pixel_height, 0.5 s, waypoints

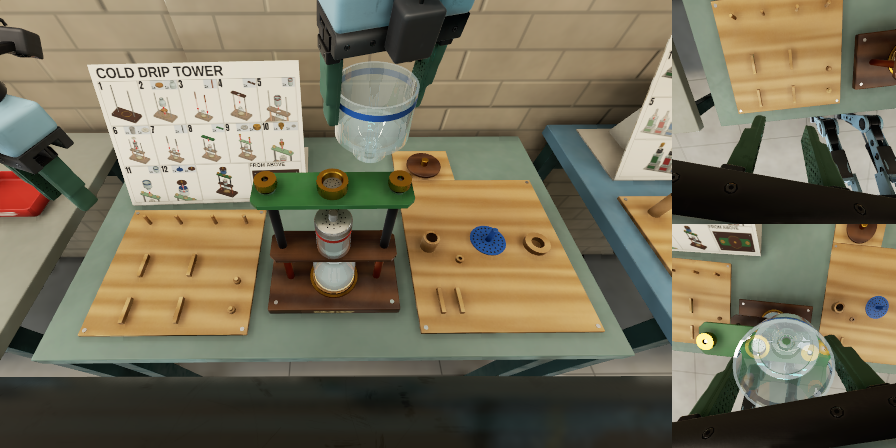R 40 187 287, -5 99 16, 94 0 33, 83. L -322 277 239, 0 100 1, 94 1 -33, 39. Base. Head 0 55. Camera 572, 0 82 57, 100 0 0

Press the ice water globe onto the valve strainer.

R330113386500497501490 L066192295 B500500500
